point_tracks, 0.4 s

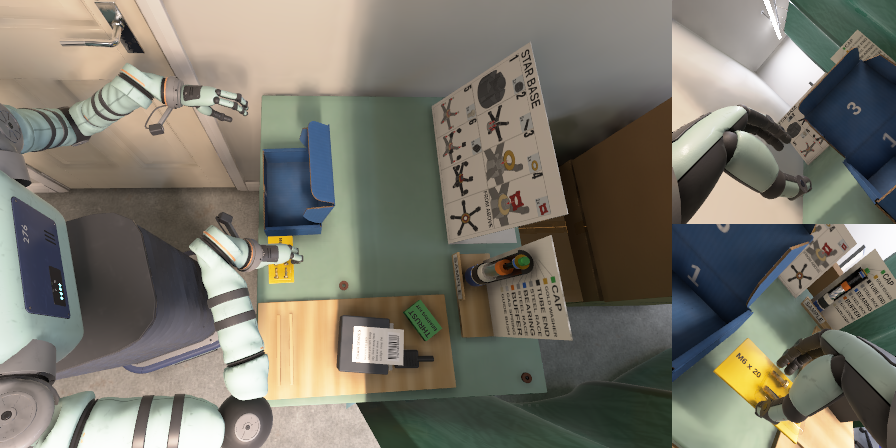R -125 78 827, -3 27 96, 100 -6 5, 43, tips 13 11 105, 18 66 105, 4 67 105. L -228 -248 821, 62 22 75, -79 16 60, 43, tips 12 -11 104, 18 -67 106, 4 -67 105. Base. Camera 930, 7 -27 -96
0: (273.3, 245.9, 0.712)
1: (266.1, 257.9, 0.826)
2: (294.0, 256.3, 0.829)
3: (0.013, 0.011, 0.105)
4: (0.018, 0.066, 0.105)
5: (0.004, 0.067, 0.105)
10: (185.2, 86.6, 0.730)
11: (226.1, 118.2, 0.839)
12: (243.3, 108.7, 0.802)
13: (0.012, -0.011, 0.104)
14: (0.018, -0.067, 0.106)
15: (0.004, -0.067, 0.105)
base: (0.000, 0.000, 0.000)

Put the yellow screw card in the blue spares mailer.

0: (265.8, 204.2, 0.734)
1: (263.4, 221.1, 0.848)
2: (284.2, 220.1, 0.851)
3: (0.014, 0.023, 0.103)
4: (0.018, 0.058, 0.104)
5: (0.004, 0.062, 0.104)
10: (185.2, 86.5, 0.730)
11: (226.1, 118.0, 0.840)
12: (243.3, 108.6, 0.802)
13: (0.012, -0.011, 0.105)
14: (0.018, -0.067, 0.105)
